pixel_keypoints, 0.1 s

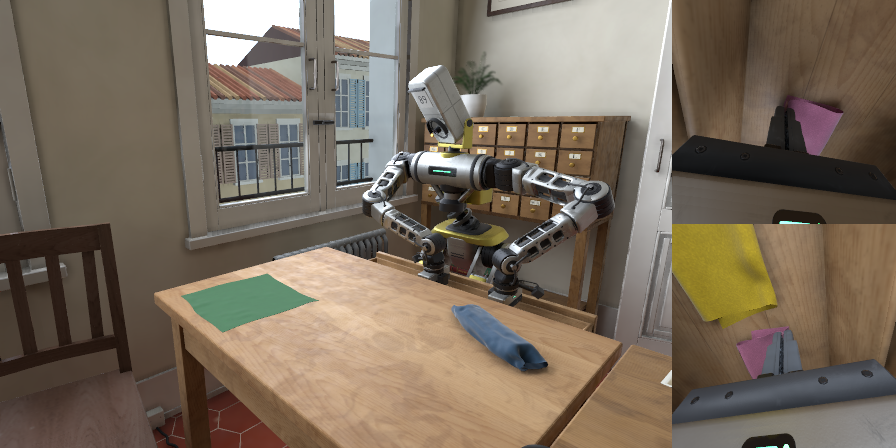R 327 260 1384, 10 94 32, 73 -28 62, 2. L 489 300 1216, 10 94 31, -73 28 -62, 2. Base. Camera 1210, -1 -97 -24

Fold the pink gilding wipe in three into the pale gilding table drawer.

R596567500592620494601611506 L667598500662658494670648507 B500500500
